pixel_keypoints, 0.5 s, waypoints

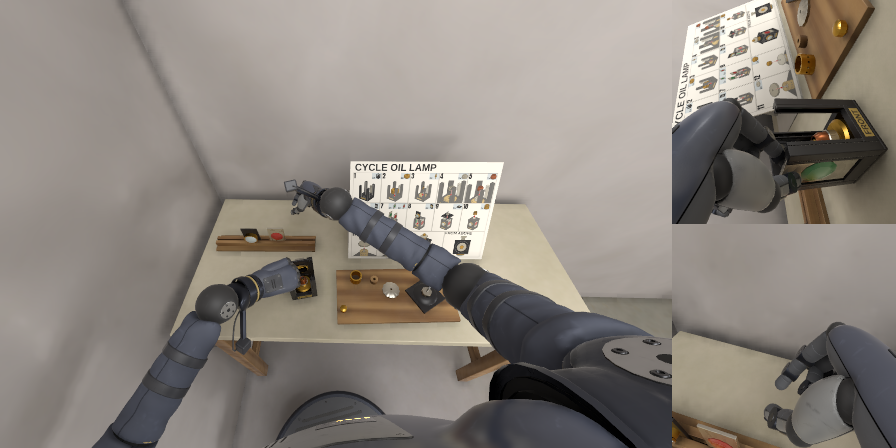R -120 -51 753, -57 44 69, 2 -84 55, 6, tips 15 31 124, 16 62 125, 7 43 74, -10 40 66, -21 39 60. L -126 133 681, -5 -5 100, -98 20 -4, 0, tips 15 -39 124, 16 -55 125, 6 -45 63, -10 -43 56, -22 -41 51. Camera 708, 0 -63 -78

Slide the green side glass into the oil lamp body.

R479438501458476503459468497t500500500i500500500m500500499r500499499l500500500 L444594499446575499456571499t500508500i499493500m500501503r500502505l501502503
